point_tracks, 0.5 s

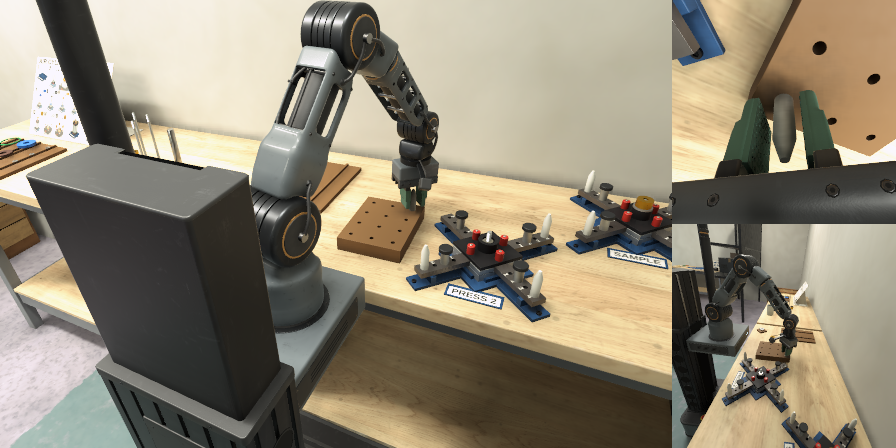R 186 -58 1080, 4 84 54, -97 16 -19, 27. Base. Camera 1465, -5 -84 -54
0: (414.9, 153.0, 1.015)
1: (420.9, 197.4, 1.085)
2: (402.8, 200.4, 1.076)
base: (0.000, 0.000, 0.000)

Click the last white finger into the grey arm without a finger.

0: (414.9, 153.9, 1.016)
1: (417.4, 198.7, 1.084)
2: (406.3, 200.5, 1.079)
